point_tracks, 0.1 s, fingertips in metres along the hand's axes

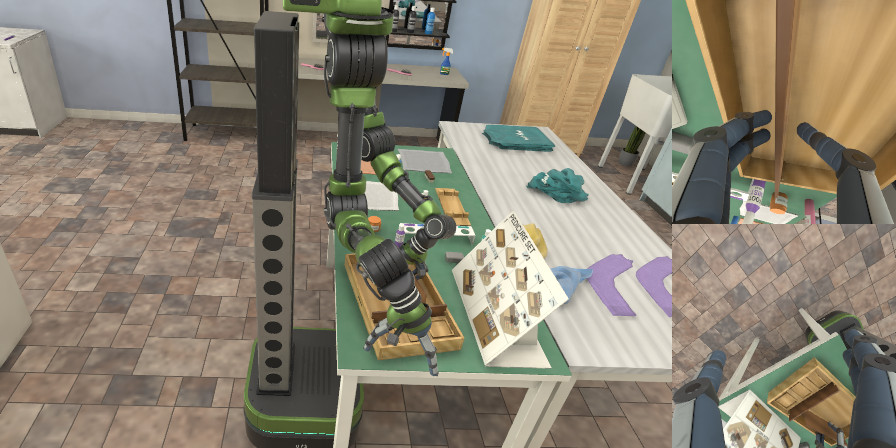R 140 282 1018, -7 83 56, -89 -31 35, 126, tips 0 -75 146, 12 74 147, -12 74 147. L 234 169 1536, 0 67 74, -98 15 -13, 28, tips 0 23 146, 12 -22 147, -12 -22 147. Base. Camera 1866, 7 -83 -56
0: (408.6, 314.1, 0.951)
1: (432.7, 368.4, 0.993)
2: (369.1, 341.0, 1.044)
3 thumb: (0.000, -0.075, 0.146)
4 index: (0.012, 0.074, 0.147)
5 middle: (-0.012, 0.074, 0.147)
10: (411.7, 252.0, 1.447)
11: (400.1, 276.3, 1.533)
12: (414.2, 273.9, 1.539)
13 thumb: (0.000, 0.023, 0.146)
14 index: (0.012, -0.022, 0.147)
15 middle: (-0.012, -0.022, 0.147)
base: (0.000, 0.000, 0.000)

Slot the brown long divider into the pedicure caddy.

0: (408.6, 314.3, 0.951)
1: (432.7, 368.6, 0.993)
2: (369.2, 341.2, 1.044)
10: (412.9, 252.6, 1.437)
11: (401.5, 278.3, 1.520)
12: (415.8, 275.9, 1.526)
14 index: (0.012, -0.022, 0.146)
15 middle: (-0.012, -0.023, 0.147)
